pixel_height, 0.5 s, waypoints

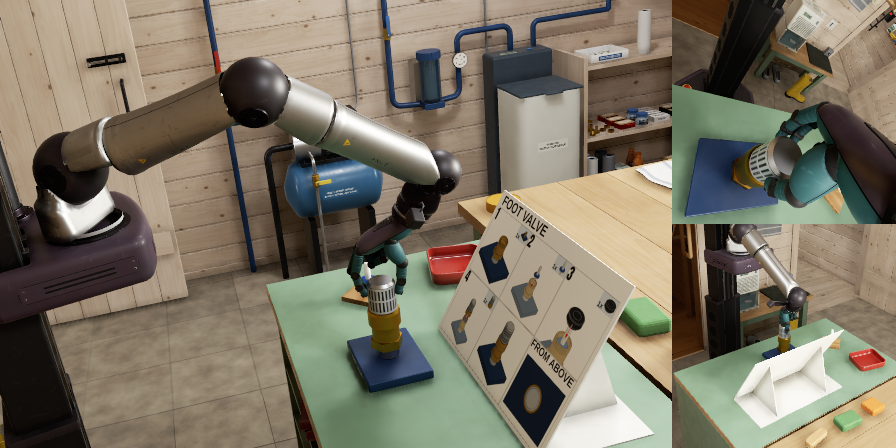R 4 645 1219, 0 100 0, -97 0 22, 44, tips 15 16 124, 24 76 125, 6 75 125, -10 42 56, -22 41 51. Camera 805, -5 39 92, 99 12 0

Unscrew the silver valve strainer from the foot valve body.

R380287159500576500513t500494500i499506500m501507500r500498506l500498505
